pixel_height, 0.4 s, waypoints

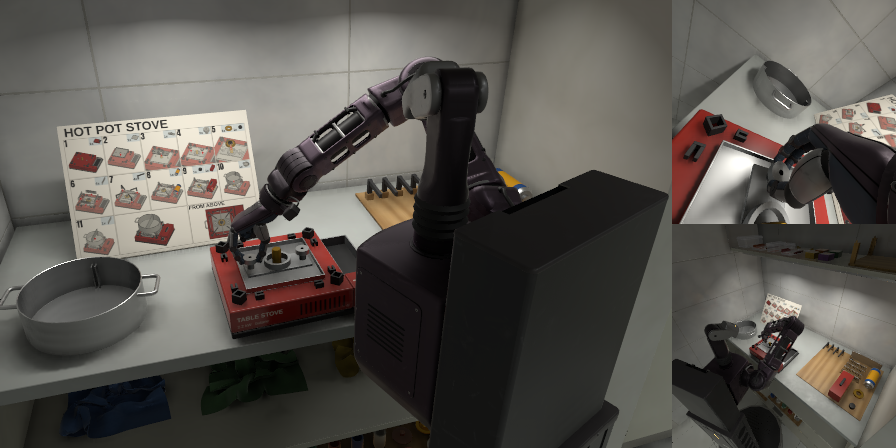R -160 554 901, 0 100 0, -100 0 3, 18, tips 13 24 104, 21 55 105, 5 56 105, -9 35 48, -18 35 43. Base. Camera 643, 0 47 88, 100 -1 0

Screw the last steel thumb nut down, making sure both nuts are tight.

R249256090500584500486t501510498i499495499m500494498r500501500l500500500 B500500500
